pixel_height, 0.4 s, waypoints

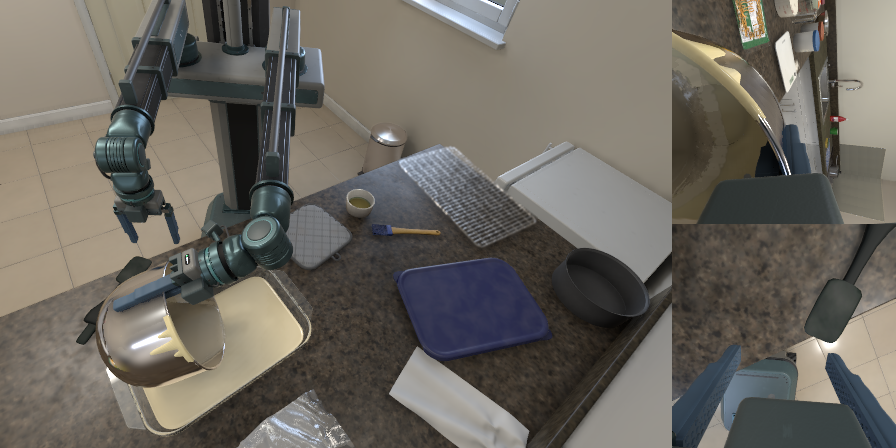R -332 678 514, 0 100 0, -100 0 -7, 80. L -258 528 266, -88 37 -31, -35 -93 -12, 3. Camera 767, 10 74 66, 99 -13 0

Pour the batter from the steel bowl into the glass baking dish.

R154237089500500500500 L129298251498500505497
